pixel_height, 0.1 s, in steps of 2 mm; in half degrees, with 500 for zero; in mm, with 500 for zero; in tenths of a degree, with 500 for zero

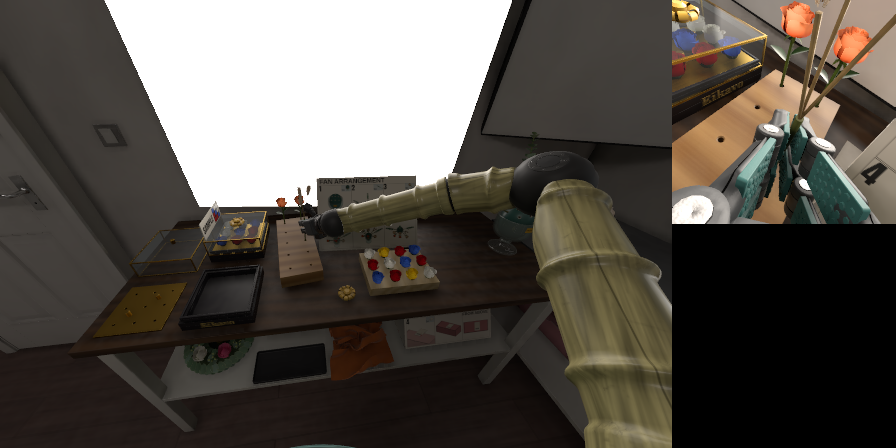R -124 494 730, -52 51 68, 80 2 59, 4. Base. Camera 1395, 0 55 83, 100 0 0

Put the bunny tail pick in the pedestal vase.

R303221461500500500496
